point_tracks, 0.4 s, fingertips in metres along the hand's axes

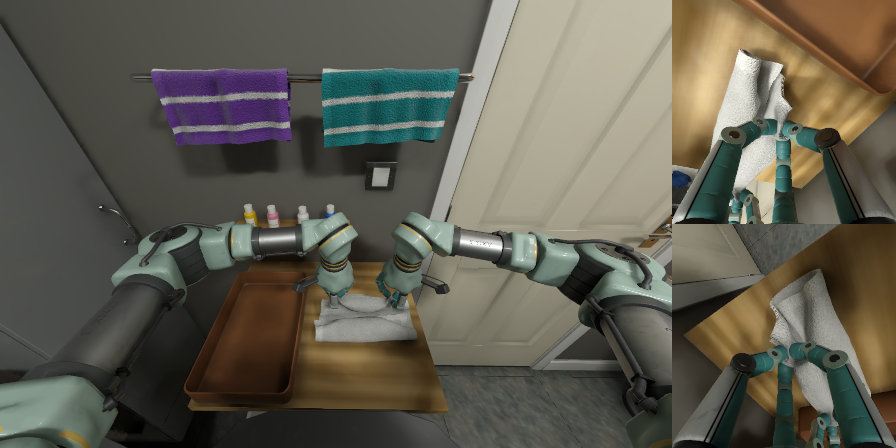R 157 196 604, 0 73 68, -87 33 -36, 7, tips 0 -3 146, 11 9 146, -14 9 143. L -4 196 605, 0 73 68, -86 -35 38, 6, tips 0 5 146, 11 -9 146, -12 -8 142. Base. Head 0 35. Camera 598, 0 -82 -58
0: (402.6, 269.4, 0.522)
1: (397.1, 293.6, 0.608)
2: (389.4, 298.0, 0.599)
3 thumb: (0.000, -0.003, 0.146)
4 index: (0.011, 0.009, 0.146)
5 middle: (-0.014, 0.009, 0.143)
10: (333.2, 269.0, 0.524)
11: (329.4, 293.1, 0.610)
12: (337.8, 297.7, 0.600)
13 thumb: (0.000, 0.005, 0.146)
14 index: (0.011, -0.009, 0.146)
15 middle: (-0.012, -0.008, 0.142)
base: (0.000, 0.000, 0.000)
head: (0.000, 0.610)

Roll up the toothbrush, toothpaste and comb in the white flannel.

0: (406.2, 282.3, 0.498)
1: (400.1, 303.4, 0.588)
2: (390.8, 309.0, 0.577)
3 thumb: (0.000, 0.019, 0.132)
4 index: (-0.015, -0.009, 0.126)
5 middle: (0.004, -0.002, 0.131)
10: (333.0, 282.0, 0.500)
11: (328.7, 303.1, 0.590)
12: (338.2, 308.7, 0.580)
13 thumb: (0.000, -0.016, 0.132)
14 index: (-0.017, 0.010, 0.126)
15 middle: (0.003, 0.001, 0.132)
head: (-0.002, 0.610)
